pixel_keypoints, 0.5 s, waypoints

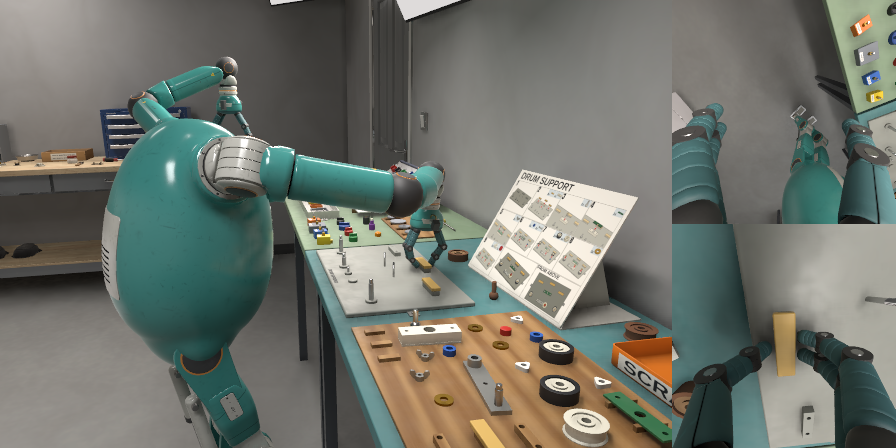R 237 100 1422, -4 97 22, -98 0 -19, 27, tips 0 -22 144, 12 23 146, -12 22 147. L -359 -288 1799, 1 97 26, 94 8 -33, 126, tips 0 75 145, 12 -74 147, -12 -74 147. Base. Camera 469, -2 -97 -24

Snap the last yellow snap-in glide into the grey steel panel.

R590475495596541495577541494t500497501i500501500m500501500 L393319500414374500376372500 B500500500
